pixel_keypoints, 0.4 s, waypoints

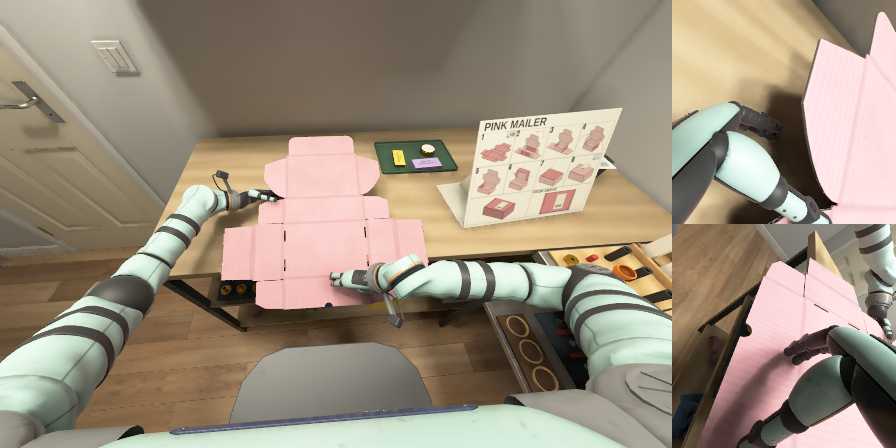R 41 166 585, 1 44 90, -96 -24 13, 81, tips 13 -11 103, 18 89 104, 4 90 105. L -184 -84 700, 99 8 8, 6 27 -96, 81, tips 13 11 103, 18 -90 104, 4 -90 105. Base. Head -4 49. Camera 565, 0 -59 -81

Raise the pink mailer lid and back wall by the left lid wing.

R517568482534594485496578486t500500500i500500500m500500501 L401453500t500500500i500501500m500501500 B500500500 E501500
